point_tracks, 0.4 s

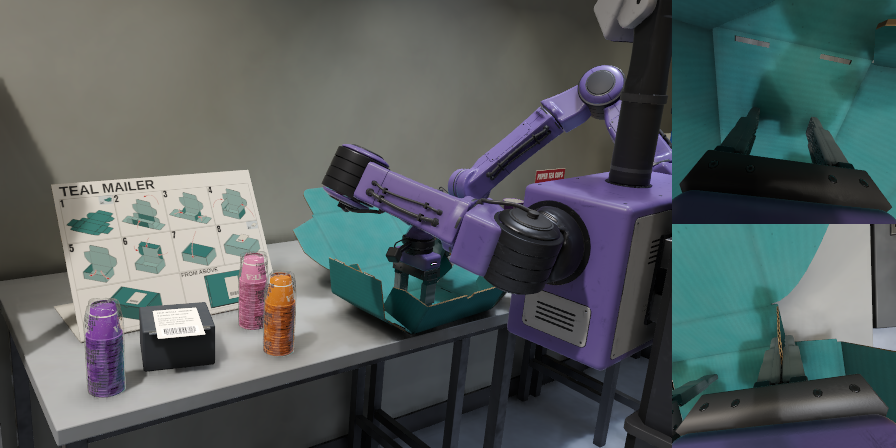R 240 86 1557, -27 81 51, 78 -13 61, 7. L 166 174 1413, -5 96 26, -62 -24 75, 67. Base. Camera 1347, 5 -96 -26
0: (453.9, 218.1, 1.495)
1: (431.8, 260.1, 1.548)
2: (439.4, 258.4, 1.565)
10: (416.6, 250.5, 1.382)
11: (398.0, 296.8, 1.446)
12: (426.2, 310.0, 1.381)
base: (0.000, 0.000, 0.000)

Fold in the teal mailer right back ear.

0: (470.9, 234.0, 1.464)
1: (439.9, 266.0, 1.537)
2: (445.6, 264.5, 1.549)
10: (415.4, 254.1, 1.384)
11: (396.8, 300.1, 1.448)
12: (425.4, 313.4, 1.384)
